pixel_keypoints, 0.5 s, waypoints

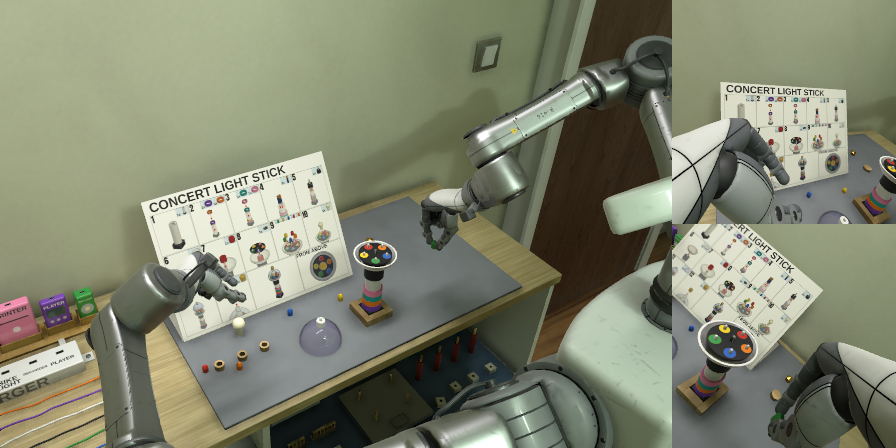R 205 35 1304, -5 79 61, -68 -48 56, 1, tips 17 38 134, 17 62 136, 7 49 68, -11 47 60. L -176 112 1092, 60 39 69, 46 53 -71, 13, tips 15 -30 134, 16 -71 135, 7 -47 80, -11 -43 71. Base. Camera 986, 3 -81 -59

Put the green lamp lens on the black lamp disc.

R557453460553528464547523461t501511496i502489496m500500500r500500500 L346558500401602502395587498t500500500i500501500m500500500r500500500 B500500500
